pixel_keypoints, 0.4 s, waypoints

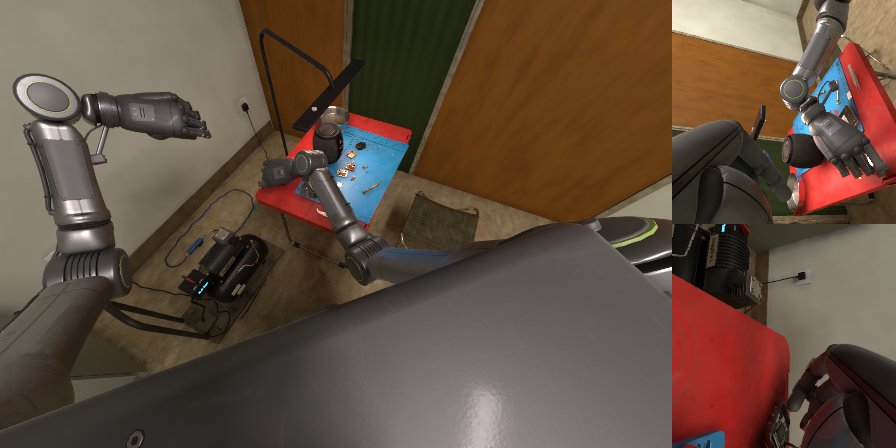R -221 -169 858, -20 -16 97, -95 26 -16, 25, tips 20 26 128, 20 86 130, 8 52 88, -11 48 78, -25 46 71. L -371 -239 602, 10 -16 98, -99 4 11, 11, tips 18 -35 148, 18 -77 150, 7 -52 88, -12 -48 78, -26 -46 71. Camera 654, 0 -52 -85

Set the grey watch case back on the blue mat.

R440431500445431499437434501t501505500i501492500m500500500r500500500l500500500 L323348500t500500500i500500500m500499499r500499499l501500500
